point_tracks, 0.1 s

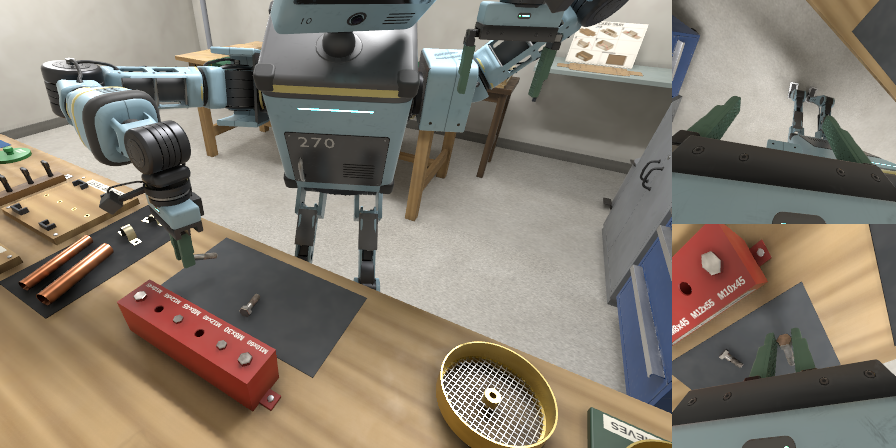R -278 59 650, -3 85 52, -68 -40 61, 21. L 275 -232 600, -2 82 58, -100 -7 5, 110. Base. Camera 504, 2 -82 -58
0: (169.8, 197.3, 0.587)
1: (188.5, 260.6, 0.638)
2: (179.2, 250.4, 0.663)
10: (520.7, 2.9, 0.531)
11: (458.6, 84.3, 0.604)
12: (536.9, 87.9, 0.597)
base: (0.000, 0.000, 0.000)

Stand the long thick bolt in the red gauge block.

0: (180.2, 187.0, 0.571)
1: (177.1, 256.3, 0.603)
2: (171.9, 251.4, 0.615)
10: (520.8, 3.0, 0.531)
11: (458.6, 84.4, 0.604)
12: (536.9, 88.0, 0.597)
